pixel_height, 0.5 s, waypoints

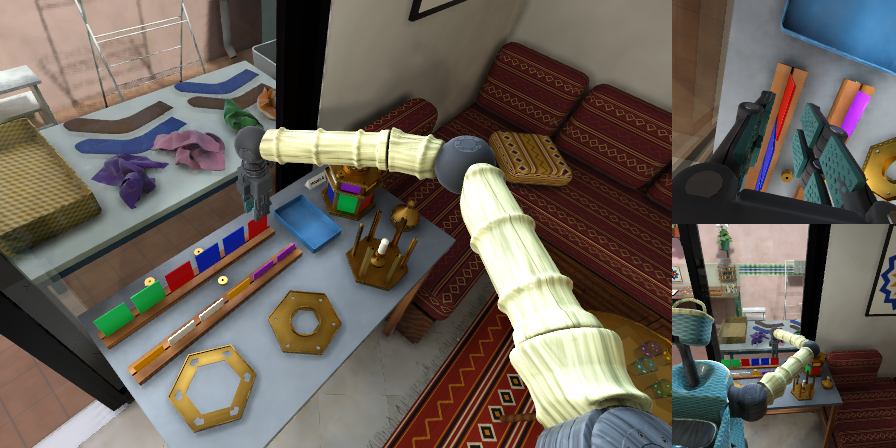R -122 810 696, 1 100 0, 74 0 -68, 30. Base. Camera 948, 10 77 63, 99 -13 0

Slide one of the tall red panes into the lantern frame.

R257217098500500500500 B500500500
